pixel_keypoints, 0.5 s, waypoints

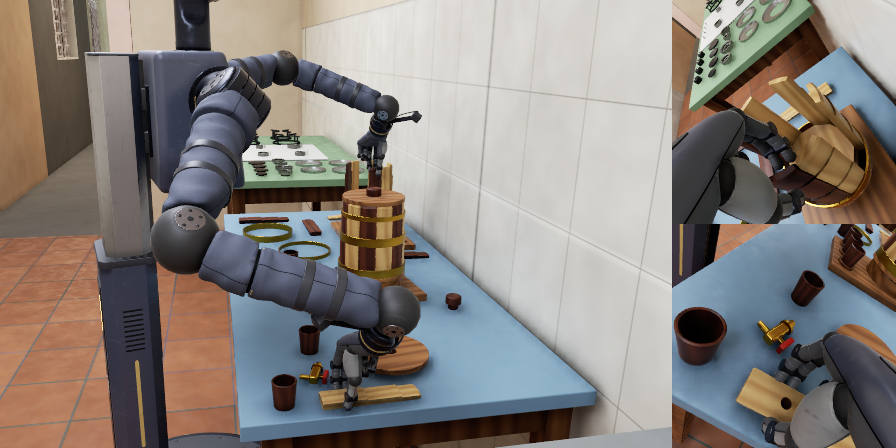R 14 282 997, -16 96 23, -24 -27 93, 33, tips 15 22 124, 23 70 125, 6 70 125, -10 40 59, -21 40 54. L 121 -164 1822, -3 96 27, 27 27 -92, 27, tips 15 -26 125, 24 -68 125, 7 -68 125, -10 -40 66, -22 -40 59. Base. Camera 559, 2 -96 -27

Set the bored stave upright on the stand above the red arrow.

R520641496510749504505732490t501520495i499489497m499490497r499502497l500501497 L541335474544398469539395475t500500500i500500500r500500500l501501501 B500500500
